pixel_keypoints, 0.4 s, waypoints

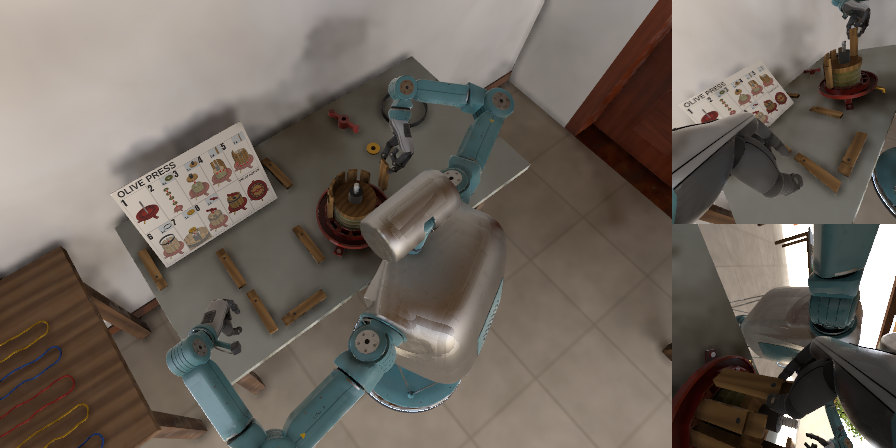R 152 -175 1353, -53 67 52, 56 74 -38, 12, tips 16 28 124, 15 67 125, 6 45 63. L -253 246 1166, 32 35 88, 20 88 -42, 19, tips 15 -23 125, 15 -70 126, 7 -43 74. Base. Camera 2107, 1 -43 -90

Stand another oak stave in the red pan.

R567379509541422505544428509t499509498i501492498m500500500 L375629500402654499400629502t500500500i500501500m500500499 B500501500
